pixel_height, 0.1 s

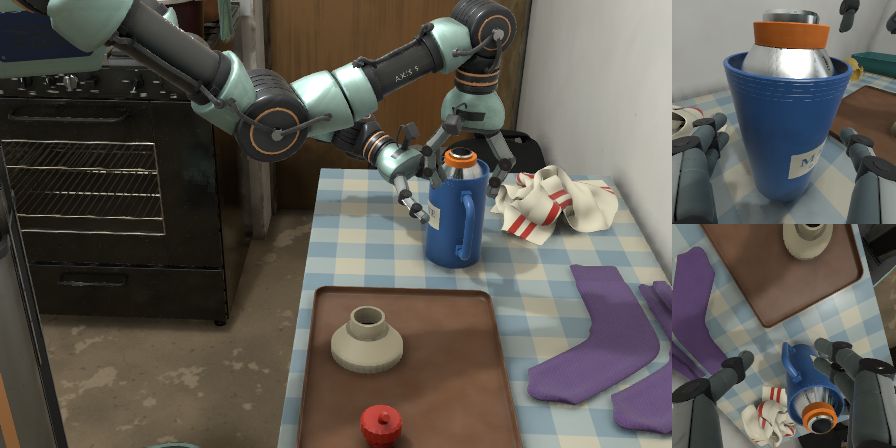R 194 534 1057, -1 100 0, -88 -1 47, 66, tips 0 -42 145, 12 41 147, -12 41 146. L 193 642 1195, 69 29 -66, -69 0 -72, 124, tips 0 72 145, 12 -70 147, -12 -70 147. Base. Camera 741, 0 50 87, 100 0 0

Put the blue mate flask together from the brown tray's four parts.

R451214172500504500501t500499500i500500500m500500500 L454205095500500500490t500492500i500507500m500507500 B500500500
